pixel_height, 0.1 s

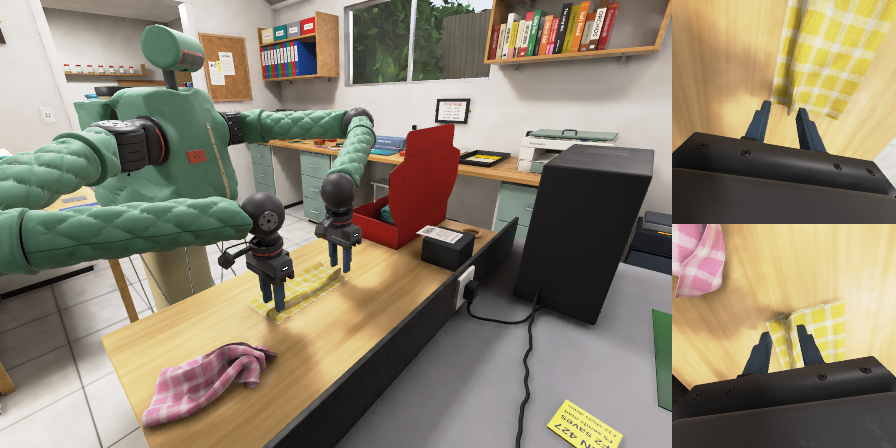R -150 424 565, 0 100 0, -72 0 69, 36. L 1 426 721, 0 100 0, -72 0 69, 36. Base. Camera 468, -1 39 92, 100 2 0

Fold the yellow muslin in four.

R272297051500500500500 L339261050
